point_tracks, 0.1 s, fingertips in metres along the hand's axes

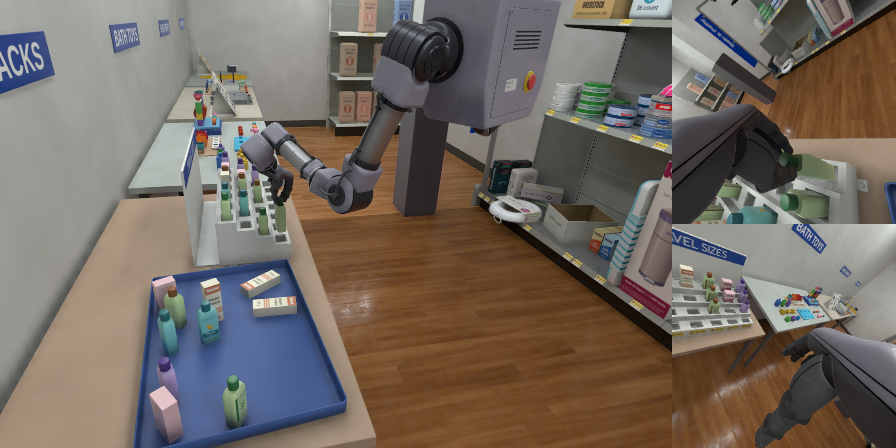R 211 -414 1469, -3 90 44, -70 -34 63, 96, tips 15 -12 123, 26 105 124, 5 106 125, -16 106 122, -40 102 103. L -179 -81 1341, -17 81 57, -59 38 -71, 14, tips 15 -30 124, 22 -60 126, 5 -59 125, -12 -43 56, -28 -40 51. Base. Camera 742, 3 -90 -44
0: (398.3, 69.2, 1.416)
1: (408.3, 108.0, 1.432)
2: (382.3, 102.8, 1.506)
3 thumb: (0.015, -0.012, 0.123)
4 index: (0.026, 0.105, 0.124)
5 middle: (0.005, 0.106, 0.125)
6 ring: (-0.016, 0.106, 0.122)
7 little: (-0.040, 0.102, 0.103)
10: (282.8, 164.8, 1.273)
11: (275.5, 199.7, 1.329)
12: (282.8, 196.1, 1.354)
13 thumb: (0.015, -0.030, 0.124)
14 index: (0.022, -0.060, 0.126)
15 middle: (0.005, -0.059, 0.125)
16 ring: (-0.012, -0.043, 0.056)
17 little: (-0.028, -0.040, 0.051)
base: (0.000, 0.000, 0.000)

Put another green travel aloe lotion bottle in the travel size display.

0: (398.3, 69.3, 1.416)
1: (408.3, 108.1, 1.432)
2: (382.4, 102.9, 1.506)
10: (281.8, 169.7, 1.296)
11: (277.0, 202.7, 1.360)
12: (281.9, 200.8, 1.372)
13 thumb: (0.017, -0.042, 0.121)
14 index: (0.021, -0.052, 0.124)
15 middle: (0.005, -0.054, 0.123)
